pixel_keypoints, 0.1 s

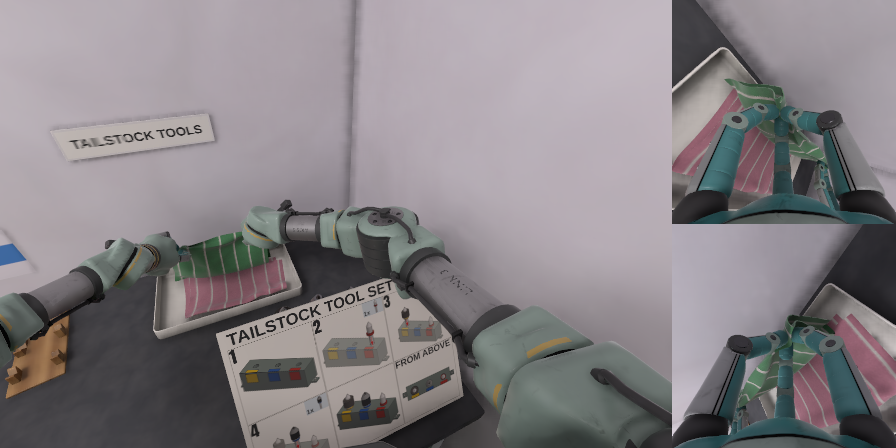R -222 18 846, -32 5 95, 24 97 3, 4, tips 0 -3 143, 9 10 148, -10 9 148. L -416 68 779, -12 -2 99, -23 -97 -5, 4, tips 0 4 143, 8 -10 147, -10 -9 148. Base. Camera 666, 0 -80 -60

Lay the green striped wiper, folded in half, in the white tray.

R427521507424524507425531505t500509494i499495499m501496499 L322564506343554506345562504t500490494i501506500m501505500 B500500500
